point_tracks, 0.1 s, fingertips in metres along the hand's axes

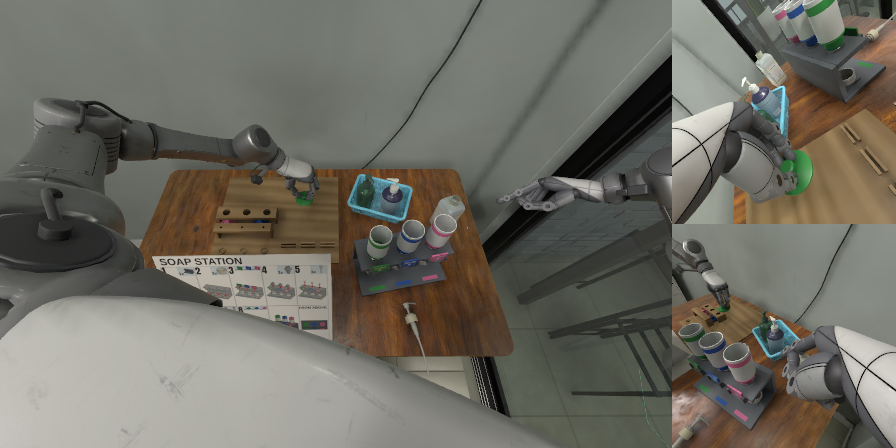R 453 -16 651, -48 70 53, -43 -71 56, 0, tips 27 85 103, 30 114 134, 5 43 70, -11 40 63. L -104 -93 866, 0 52 86, -100 4 -3, 11, tips 16 -37 134, 26 -64 135, 7 -64 134, -11 -46 61. Base. Head 22 58. Camera 846, 0 -53 -85
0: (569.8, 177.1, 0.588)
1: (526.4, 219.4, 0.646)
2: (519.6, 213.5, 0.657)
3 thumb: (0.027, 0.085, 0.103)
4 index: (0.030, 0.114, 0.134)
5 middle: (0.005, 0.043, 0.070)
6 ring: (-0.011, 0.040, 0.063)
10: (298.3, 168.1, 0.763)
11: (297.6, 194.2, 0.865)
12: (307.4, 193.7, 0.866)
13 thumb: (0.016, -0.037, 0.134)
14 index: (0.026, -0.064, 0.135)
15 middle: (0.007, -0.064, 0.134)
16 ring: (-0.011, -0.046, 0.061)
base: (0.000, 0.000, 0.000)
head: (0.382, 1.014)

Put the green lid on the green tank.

0: (569.9, 177.2, 0.587)
1: (526.5, 219.4, 0.646)
2: (519.7, 213.6, 0.657)
3 thumb: (0.027, 0.086, 0.102)
4 index: (0.031, 0.118, 0.132)
5 middle: (0.006, 0.043, 0.070)
6 ring: (-0.011, 0.040, 0.064)
10: (310.0, 170.2, 0.726)
11: (309.9, 197.2, 0.828)
12: (316.4, 197.4, 0.827)
13 thumb: (0.017, -0.049, 0.129)
14 index: (0.025, -0.058, 0.133)
15 middle: (0.007, -0.059, 0.133)
16 ring: (-0.011, -0.046, 0.060)
